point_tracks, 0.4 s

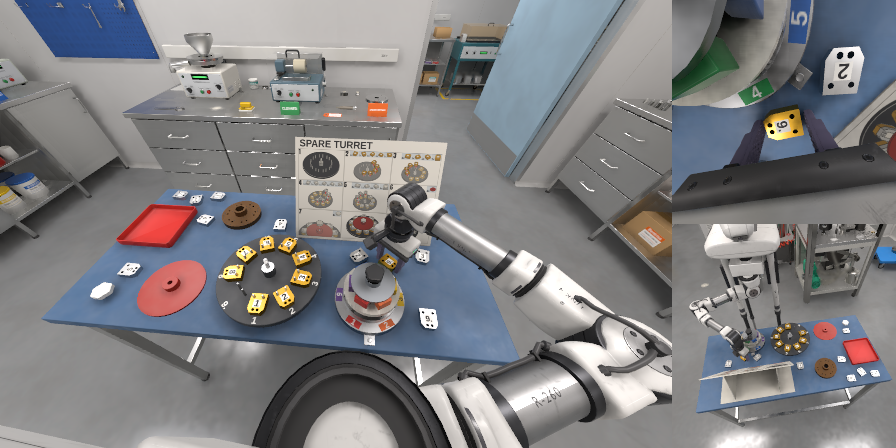R 151 107 646, -1 70 72, -67 -53 51, 54. Base. Head 8 46. Camera 554, 0 -69 -72
0: (396.2, 232.5, 0.560)
1: (398.5, 268.8, 0.627)
2: (377.8, 252.6, 0.665)
base: (0.000, 0.000, 0.000)
head: (0.143, 0.802)

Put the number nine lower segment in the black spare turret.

0: (396.5, 231.5, 0.557)
1: (396.0, 265.9, 0.629)
2: (380.4, 253.7, 0.657)
